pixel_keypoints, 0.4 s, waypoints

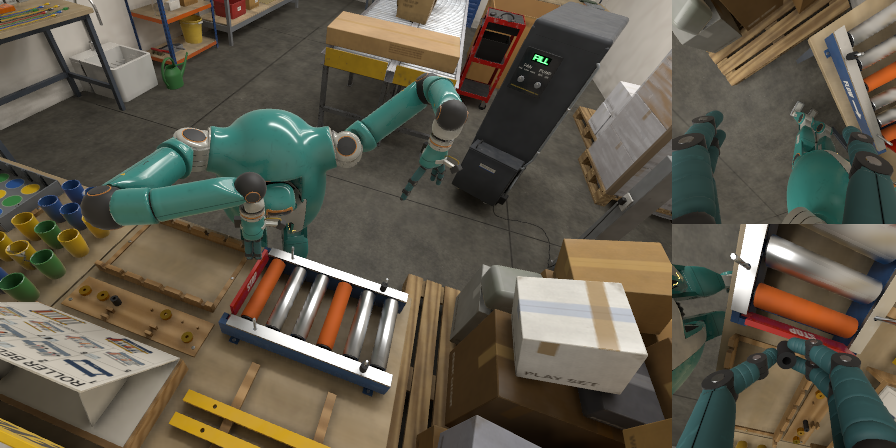R -228 74 899, -14 67 73, 8 74 -67, 9, tips 0 -14 145, 12 12 147, -12 12 146. L 254 -110 950, -12 67 74, -78 39 -49, 126, tips 0 75 145, 12 -74 147, -12 -74 147. Base. Camera 930, 12 -67 -73

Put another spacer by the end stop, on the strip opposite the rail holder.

R456477570453515558455523566t500507497i500495498m500494497 L597394500567456500598432500 B500500500
